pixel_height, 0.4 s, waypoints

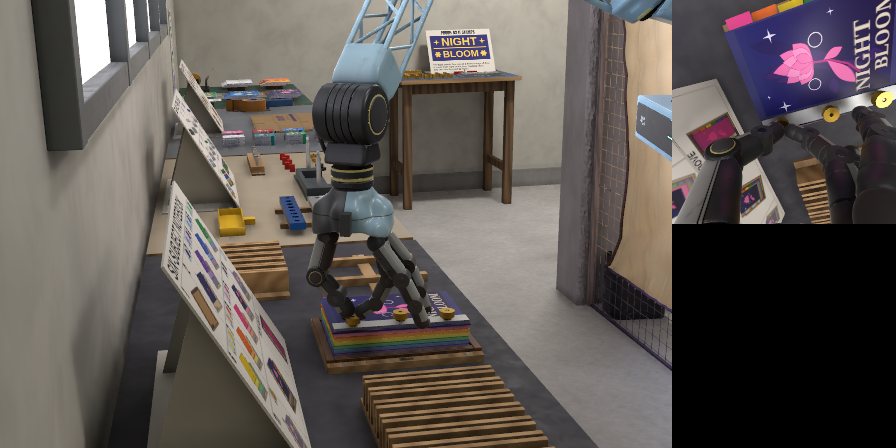R 17 439 1194, 0 100 0, 98 0 -20, 0, tips 0 -12 173, 30 97 175, 0 10 175, -30 100 174. Camera 526, -1 26 97, 100 2 0

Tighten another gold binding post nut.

R353308083500573499500t500513494i500498500m500477488r500495502
